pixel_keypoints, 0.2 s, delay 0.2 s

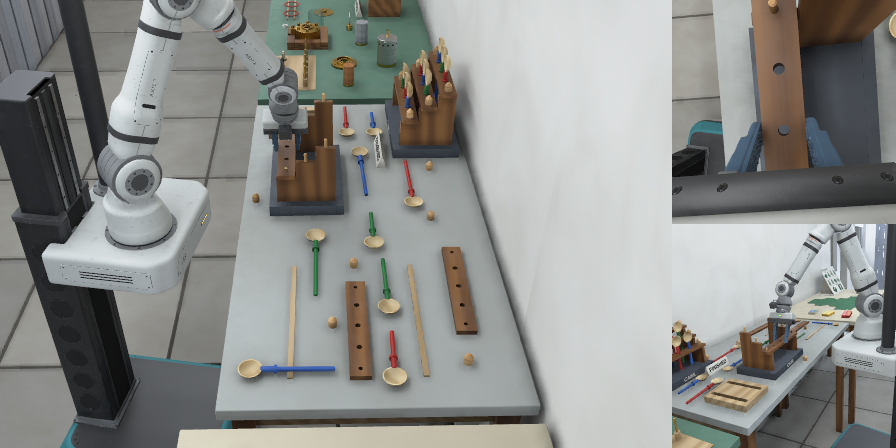R -129 -205 1927, -2 54 84, 100 -2 3, 44. Base. Camera 1969, 0 -80 -60

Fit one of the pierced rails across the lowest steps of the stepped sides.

R448338500436383500464383500 B500500500
